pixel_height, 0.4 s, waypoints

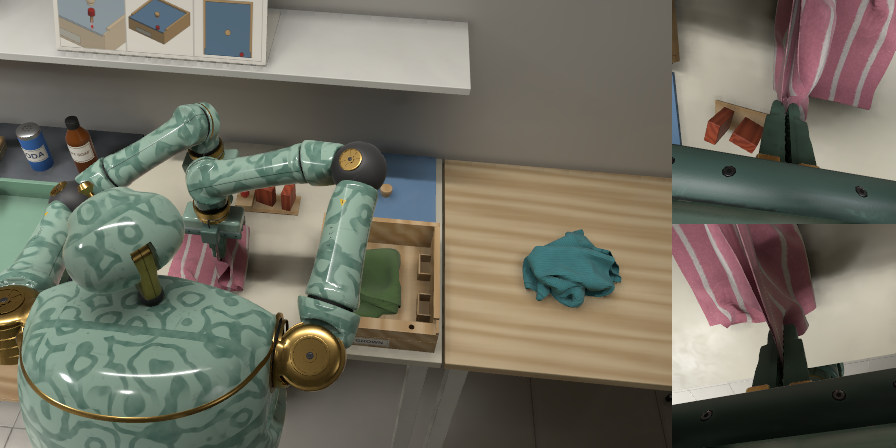R -222 1094 846, -2 100 1, 99 2 -11, 2. L -220 1074 973, 17 99 -2, -98 17 10, 2. Base. Camera 1213, 1 77 64, 100 -2 0

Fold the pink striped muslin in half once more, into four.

R200255094499499484498 L203204109500500492498 B500500500
